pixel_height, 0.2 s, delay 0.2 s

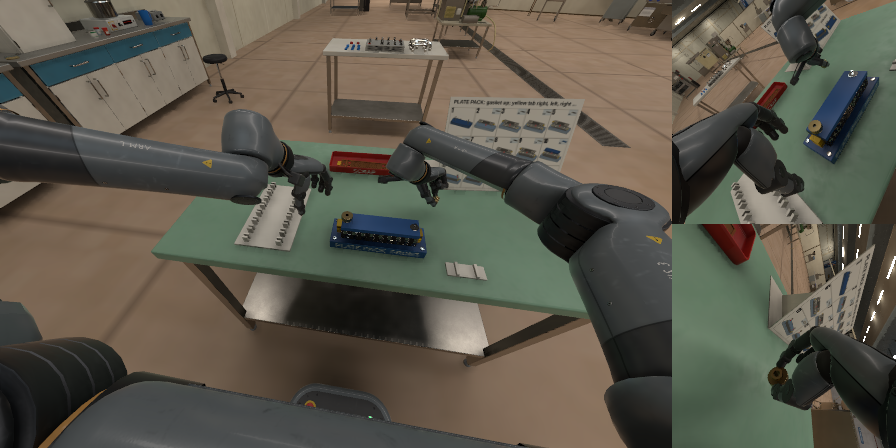R 312 478 525, 50 83 -23, 56 -11 82, 12, tips 16 26 123, 25 66 125, 6 45 64, -14 43 56. L -54 367 400, 4 100 0, -57 2 -82, 70, tips 16 -3 123, 27 -90 125, 6 -90 124, -16 -90 121. Base. Camera 542, 0 75 66, 100 0 0

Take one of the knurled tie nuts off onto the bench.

R431203037490501478488t503516496i499484495m500500500r500500500 L312198174500500500501t500500500i500500500m500500500r500500500 B500500500
